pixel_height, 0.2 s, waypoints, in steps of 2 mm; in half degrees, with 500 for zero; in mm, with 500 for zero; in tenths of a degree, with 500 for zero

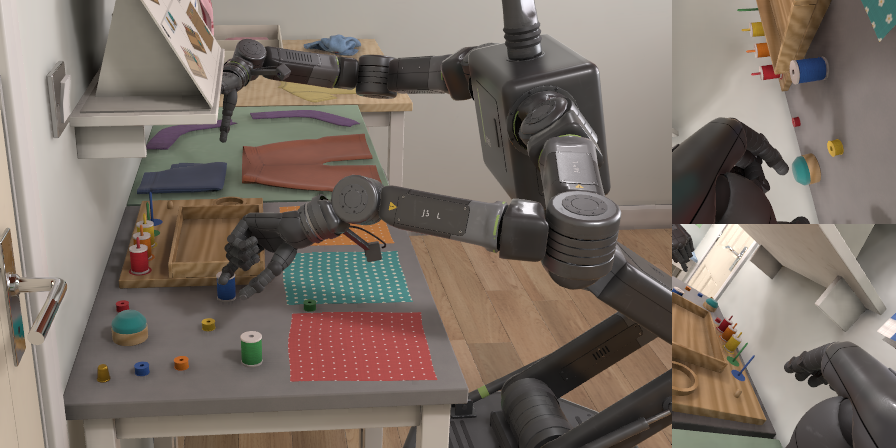R -255 568 1926, -22 82 -53, -32 -57 -76, 96, tips 15 -12 123, 21 106 124, 4 106 125, -13 107 122, -28 104 102. L -143 611 1271, -64 60 -47, 59 0 -81, 27, tips 15 -18 124, 15 -76 126, 7 -44 74, -10 -40 66, -22 -39 59. Base. Camera 1478, 0 38 93, 100 0 0

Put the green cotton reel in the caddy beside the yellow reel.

R210127455t500500500 L244302428500493500500t500500500i500500500m500500500r500500499l500500500 B500500500
